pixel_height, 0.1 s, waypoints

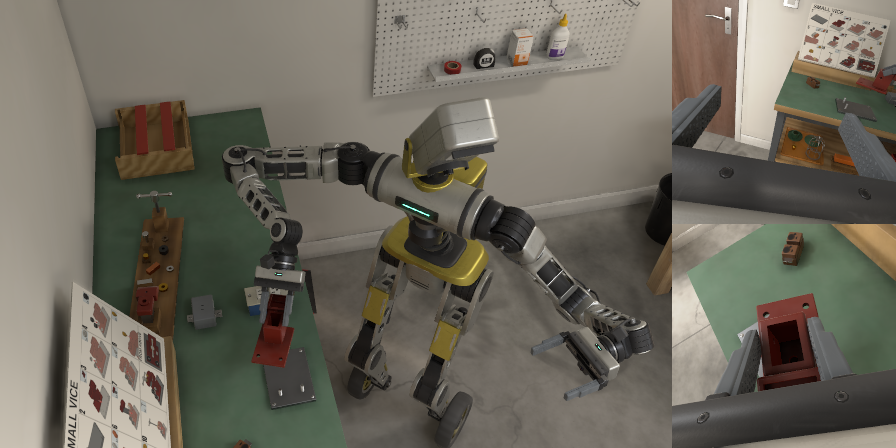R -141 1316 977, -13 64 -76, -99 0 17, 44. L 457 1247 793, -93 7 -37, -37 4 93, 110. Base. Camera 1497, 0 71 70, 100 0 0

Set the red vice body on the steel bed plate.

R274323152499475500490 L552371250500500500500 B500500500
